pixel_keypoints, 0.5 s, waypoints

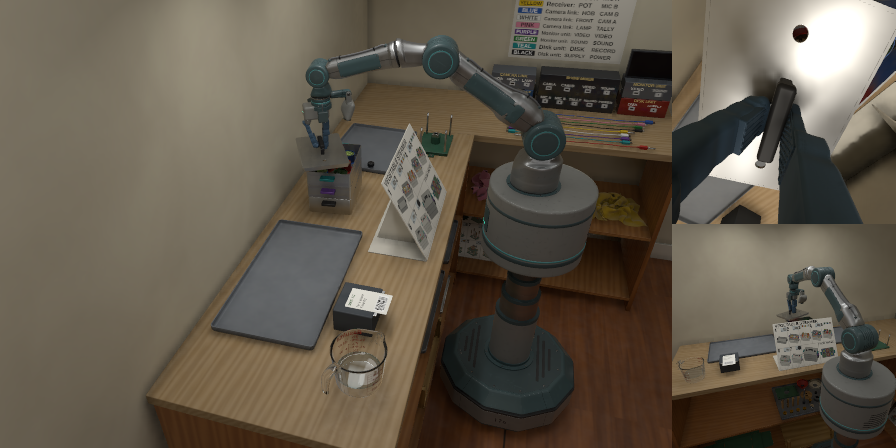R -43 -270 1892, 4 82 58, 99 -13 11, 15. Base. Camera 1116, -3 -82 -58

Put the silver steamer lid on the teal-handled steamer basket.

R487330532486377532493377529 B500500500
